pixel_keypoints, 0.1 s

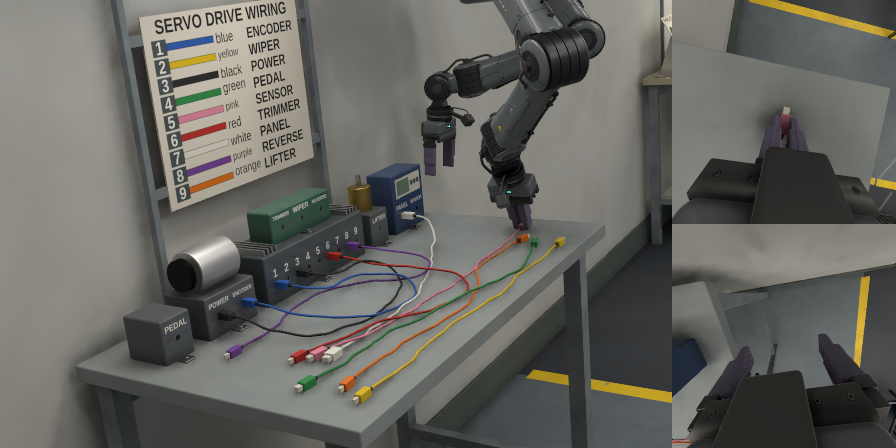R 269 -150 2325, 3 95 31, 54 -27 79, 94. L 415 -5 1993, 33 75 57, 83 6 -56, 13. Base. Camera 1411, -11 -96 -27

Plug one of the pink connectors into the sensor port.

L672428499688491501679491497
